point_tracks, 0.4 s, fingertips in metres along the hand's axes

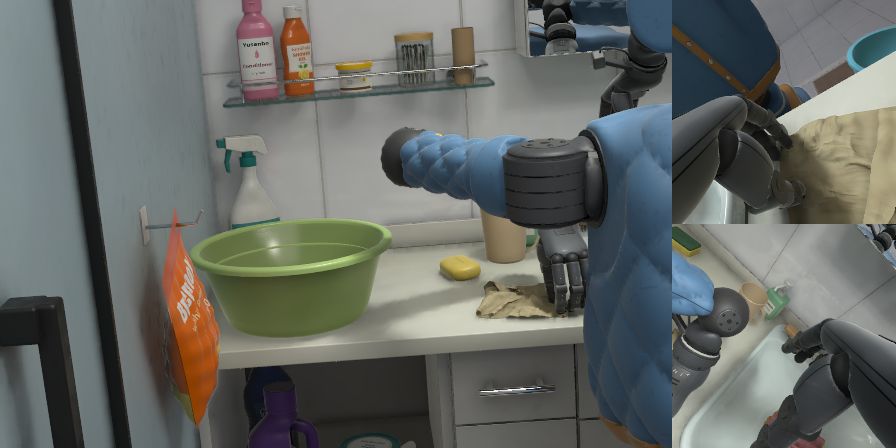R 462 -127 1768, 8 97 22, -12 -21 97, 96, tips 17 -13 122, 29 106 123, 6 107 125, -18 107 121. L 363 123 1783, 8 97 23, -17 -21 96, 36, tips 17 -21 124, 26 -76 125, 6 -71 125, -15 -70 121. Camera 567, -8 -97 -22
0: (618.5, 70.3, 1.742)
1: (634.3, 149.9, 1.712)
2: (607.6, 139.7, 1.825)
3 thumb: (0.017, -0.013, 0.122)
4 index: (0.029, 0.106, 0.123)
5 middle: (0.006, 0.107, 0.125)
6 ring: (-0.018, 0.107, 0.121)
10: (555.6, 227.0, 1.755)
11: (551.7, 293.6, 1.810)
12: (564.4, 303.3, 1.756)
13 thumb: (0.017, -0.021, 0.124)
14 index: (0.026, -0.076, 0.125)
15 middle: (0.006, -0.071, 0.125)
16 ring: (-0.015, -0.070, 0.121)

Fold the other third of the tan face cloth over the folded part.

0: (618.4, 70.2, 1.741)
1: (634.2, 149.9, 1.712)
2: (607.6, 139.6, 1.825)
10: (554.2, 227.7, 1.760)
11: (552.7, 295.8, 1.805)
12: (560.5, 301.9, 1.771)
13 thumb: (0.017, -0.027, 0.124)
14 index: (0.026, -0.075, 0.125)
15 middle: (0.006, -0.063, 0.125)
16 ring: (-0.014, -0.062, 0.121)
